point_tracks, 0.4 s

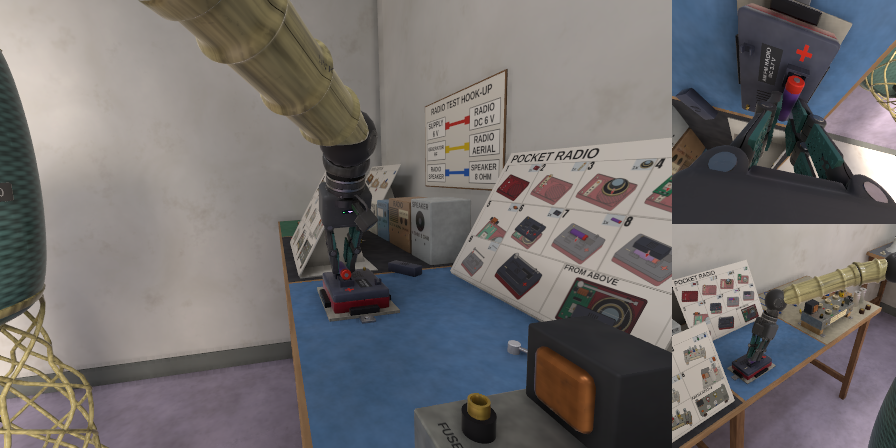R 10 63 629, -3 83 55, -98 7 -17, 16. Camera 239, -5 -99 -15
0: (343.4, 200.8, 0.563)
1: (350.1, 255.6, 0.632)
2: (331.1, 257.3, 0.626)

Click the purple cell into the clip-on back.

0: (343.7, 209.9, 0.565)
1: (346.2, 263.8, 0.633)
2: (335.7, 264.9, 0.630)
